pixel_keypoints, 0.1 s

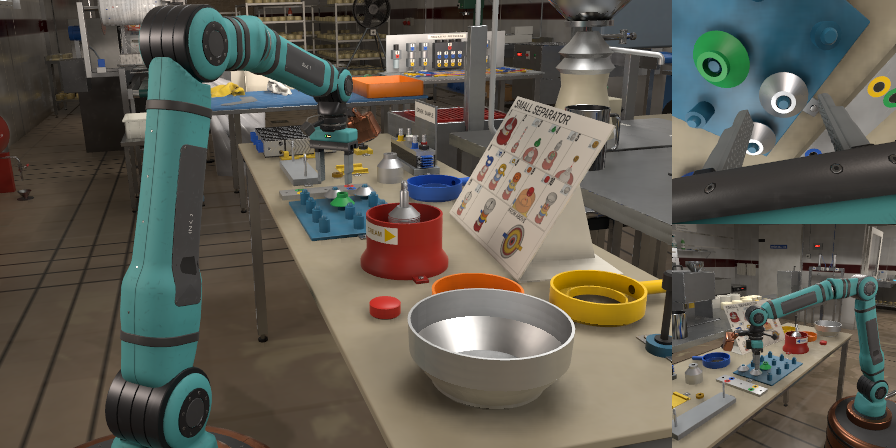R -3 -114 1649, 3 95 30, -85 -13 52, 67. Camera 445, -3 -95 -30

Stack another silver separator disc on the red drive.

R496359500513433501483428501
